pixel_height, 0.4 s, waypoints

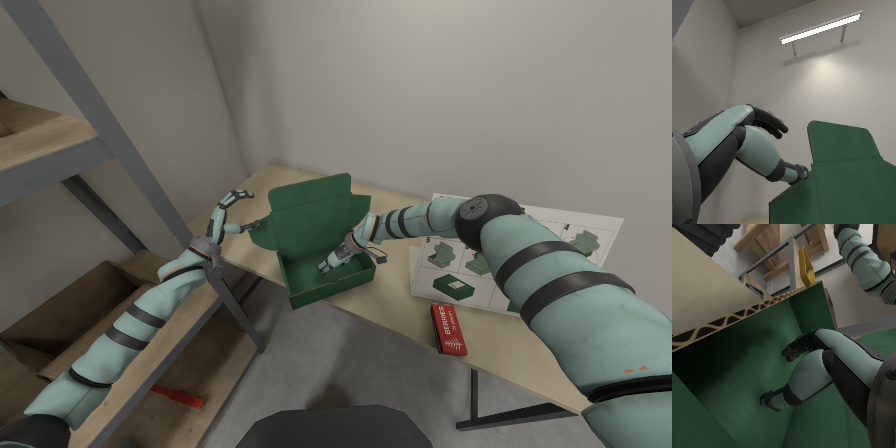R -4 599 407, -16 95 27, -88 -2 -47, 58, tips 10 4 104, 15 75 105, 3 75 105. L -199 360 410, 75 19 64, 20 85 -49, 53, tips 12 -6 104, 17 -72 105, 4 -73 105. Base. Head -3 39. Camera 614, 0 71 71, 100 -1 0

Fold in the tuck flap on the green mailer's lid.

R333268006500499499500t502500501i503500500m500500500 L275204252511498506499t500500500i500500500m500500500 B500500500
